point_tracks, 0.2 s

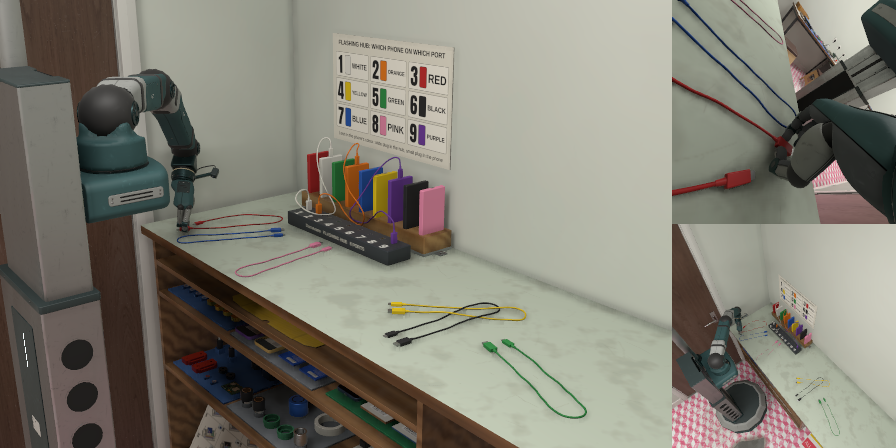R -410 21 2257, -9 96 28, 8 28 -96, 4, tips 18 33 106, 18 60 108, 6 43 67. Base. Camera 732, -1 -95 -32
0: (185.4, 187.7, 2.224)
1: (184.2, 229.3, 2.269)
2: (183.4, 231.8, 2.246)
3: (0.018, 0.033, 0.106)
4: (0.018, 0.060, 0.108)
5: (0.006, 0.043, 0.067)
base: (0.000, 0.000, 0.000)

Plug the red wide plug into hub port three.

0: (185.5, 187.8, 2.224)
1: (184.1, 229.6, 2.267)
2: (183.4, 231.7, 2.248)
3: (0.018, 0.036, 0.105)
4: (0.019, 0.057, 0.106)
5: (0.006, 0.044, 0.065)
